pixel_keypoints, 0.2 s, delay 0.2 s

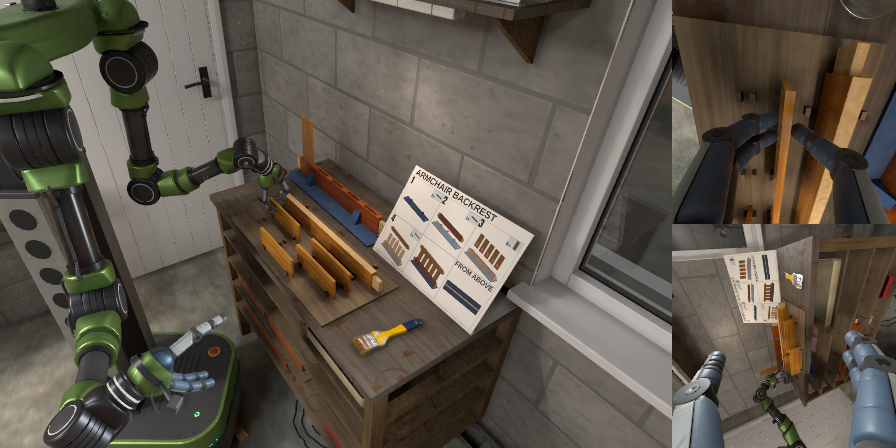R -237 241 833, 65 -11 75, -29 88 38, 126, tips 0 -75 146, 12 74 147, -12 74 147. L -206 -66 1508, 6 79 61, 83 -38 41, 14, tips 0 16 145, 12 -15 147, -12 -15 147. Base. Camera 901, 0 -81 -59

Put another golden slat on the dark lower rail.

R314722500382642500368731500t500500500i500500500m500500500 L434425500442468498437472502t500495500i500508500m500506500 B500500500
